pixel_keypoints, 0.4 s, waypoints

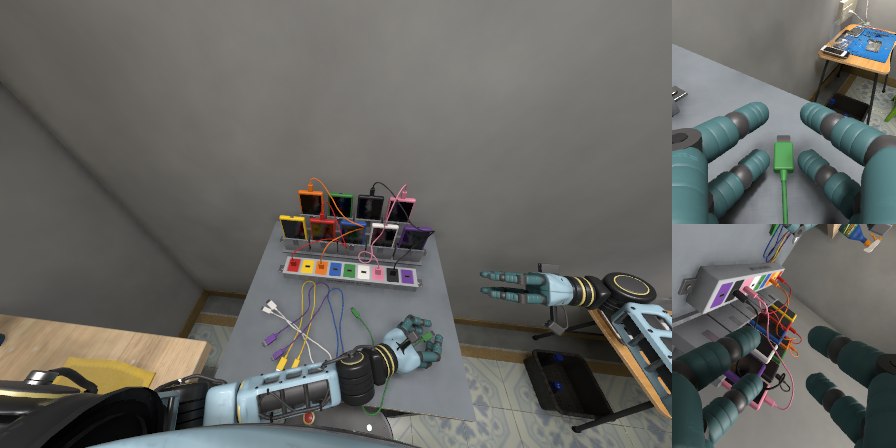R 352 136 509, -95 -2 30, -29 -11 -95, 30, tips 19 -23 131, 19 23 131, -19 23 131, -19 -23 131. L 221 267 540, 84 -9 54, 45 66 -60, 19, tips 19 18 131, 19 -17 131, -19 -18 131, -19 18 131. Base. Camera 620, 0 -67 -74

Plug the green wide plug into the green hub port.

R717596501649585501657589501i500500500m500500500r500500500 L557692509599678504586649511t500500500i500500500m500499500r500501500 B500500500
